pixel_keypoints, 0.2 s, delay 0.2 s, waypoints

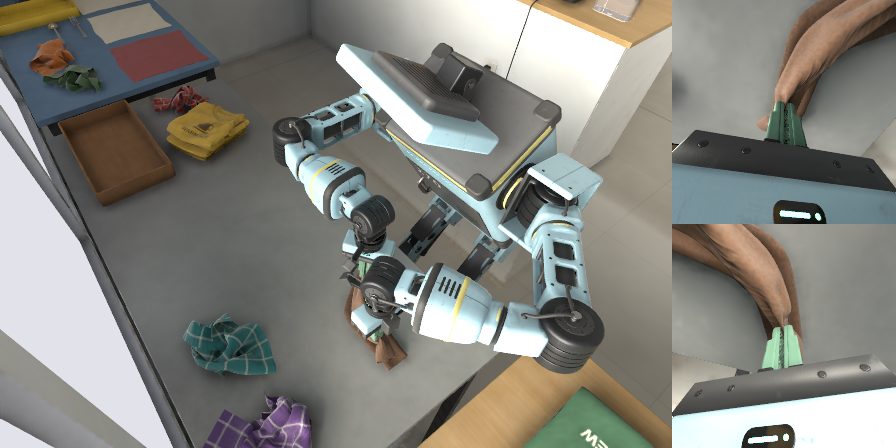R 72 118 1073, -2 64 76, -95 -25 19, 3. L 88 238 966, 1 64 76, 80 -47 39, 3. Base. Camera 954, 0 -65 -76

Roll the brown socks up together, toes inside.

R535534525537580523525575524 L546625530547660528537671525 B500500500
